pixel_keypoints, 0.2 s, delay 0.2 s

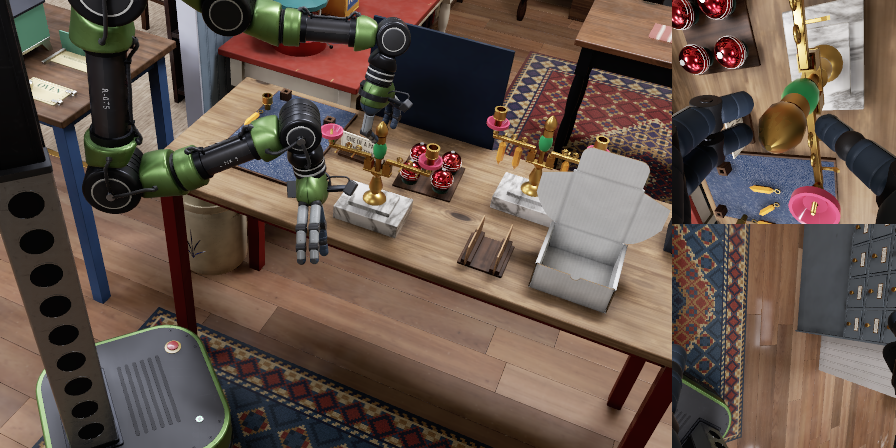R -36 51 1357, 6 100 4, -17 5 -98, 126, tips 0 -75 146, 12 74 147, -12 74 147. L 106 -218 1712, 14 56 82, -62 69 -37, 40, tips 0 29 145, 12 -28 147, -12 -28 146. Base. Camera 1221, 5 -75 -66

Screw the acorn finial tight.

R475442500487535500471546500t500500500i500500500m500500500 L559306498550371499541344500t500500500i500500500m500500500 B500500500
